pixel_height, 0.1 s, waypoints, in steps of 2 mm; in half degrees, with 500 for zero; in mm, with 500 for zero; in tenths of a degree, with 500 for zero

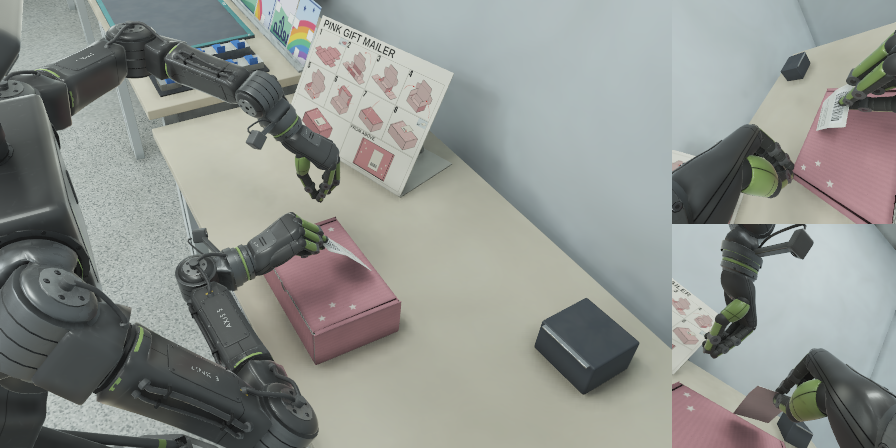R -30 753 807, 75 55 37, 49 -83 24, 0, tips 16 40 124, 17 50 125, 6 45 63, -10 43 56, -22 42 51. L -39 760 948, -1 100 -1, -99 -1 16, 0, tips 15 -41 124, 21 -51 125, 4 -50 125, -13 -51 122, -27 -53 109. Base. Camera 1733, 0 66 75, 100 1 0

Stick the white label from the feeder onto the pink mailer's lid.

R307266465500500500500t504512496i501493498m500500500r500500500l500500500 L317193486501499501500t501497499i500502499m500500500r500500500l500500500 B501500500
